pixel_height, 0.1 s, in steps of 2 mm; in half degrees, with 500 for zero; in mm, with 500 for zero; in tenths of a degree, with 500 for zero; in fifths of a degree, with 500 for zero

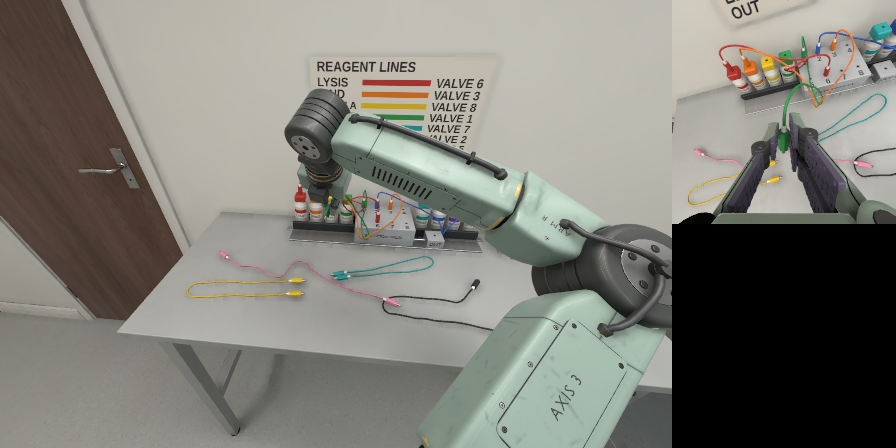R -14 287 485, 4 81 58, 94 16 -29, 13. Base. Head 6 36. Camera 1364, 0 58 81, 100 0 0

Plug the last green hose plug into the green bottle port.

R335188546523495492487 B500500500 E500501
